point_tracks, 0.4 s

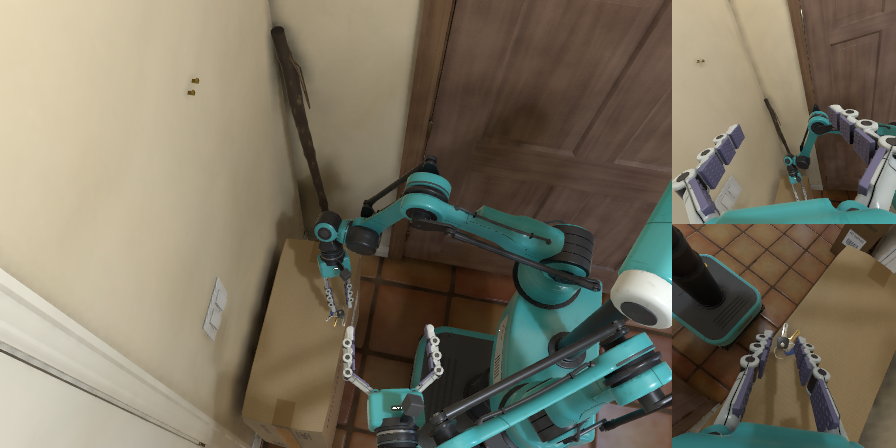R 13 223 1927, 14 85 51, -97 22 -11, 33. L 87 169 1107, -3 -89 46, 100 -2 4, 116. Camera 2655, -2 -40 -92
0: (333.8, 267.0, 1.865)
1: (348.6, 299.1, 1.929)
2: (330.4, 303.5, 1.924)
10: (393.6, 400.4, 1.052)
11: (429.7, 325.5, 1.110)
12: (346.9, 327.4, 1.105)

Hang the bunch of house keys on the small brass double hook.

0: (334.0, 274.1, 1.889)
1: (348.9, 305.5, 1.954)
2: (331.0, 309.9, 1.948)
10: (393.6, 400.4, 1.052)
11: (429.6, 325.6, 1.110)
12: (346.8, 327.4, 1.105)
